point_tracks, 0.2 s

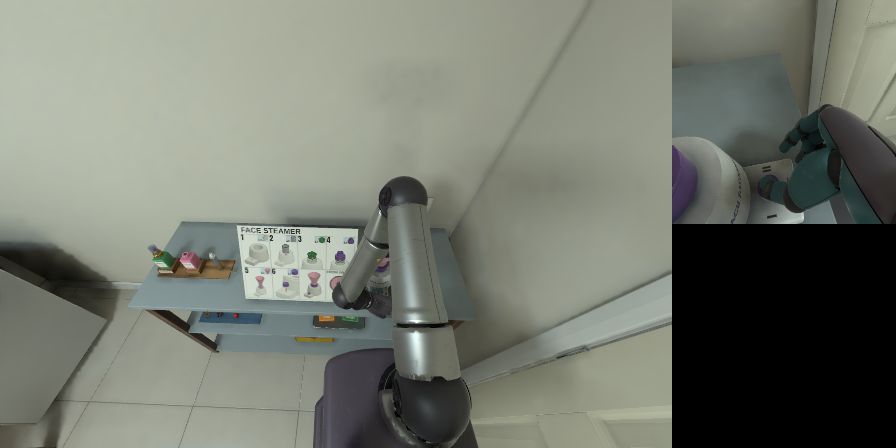R 184 267 861, 25 10 96, 87 41 -27, 21, tips 21 22 124, 16 72 126, 6 43 74, -10 40 66, -22 39 60. Base. Head 0 49. Camera 873, 0 -66 -75
0: (382.8, 302.4, 0.745)
1: (379.5, 292.3, 0.866)
2: (389.8, 297.8, 0.855)
3: (0.021, 0.022, 0.124)
4: (0.016, 0.072, 0.126)
5: (0.006, 0.043, 0.074)
6: (-0.010, 0.040, 0.066)
7: (-0.022, 0.039, 0.060)
base: (0.000, 0.000, 0.000)
head: (-0.001, 0.849)

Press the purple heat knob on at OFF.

0: (383.2, 300.9, 0.745)
1: (380.4, 291.6, 0.866)
2: (390.2, 296.8, 0.855)
3: (0.011, 0.024, 0.124)
4: (0.016, 0.071, 0.126)
5: (0.006, 0.044, 0.073)
6: (-0.010, 0.040, 0.065)
7: (-0.021, 0.039, 0.059)
head: (-0.002, 0.849)
